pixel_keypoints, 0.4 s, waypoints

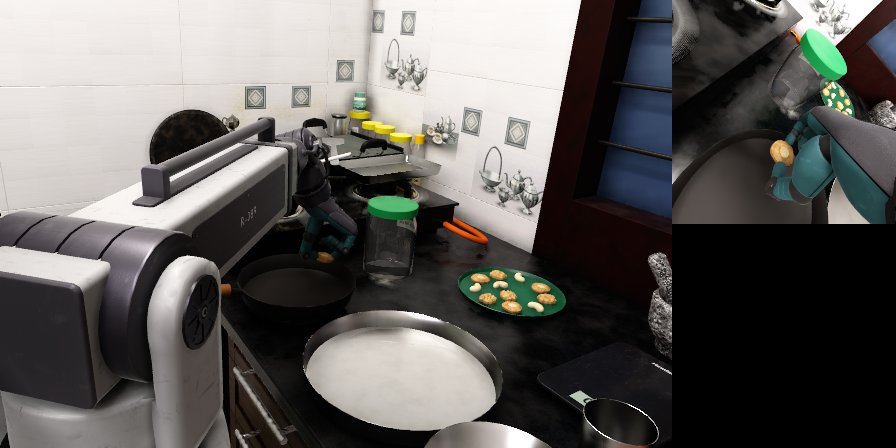R -22 71 1004, -21 94 26, 87 5 50, 10, tips 17 25 105, 18 68 105, 7 33 73, -8 29 66, -17 31 59. Base. Camera 1319, 5 -93 -35

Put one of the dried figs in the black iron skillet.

R465460498447550503458551497t500503499i501496499m500500501r500500499l501500501 B500500500
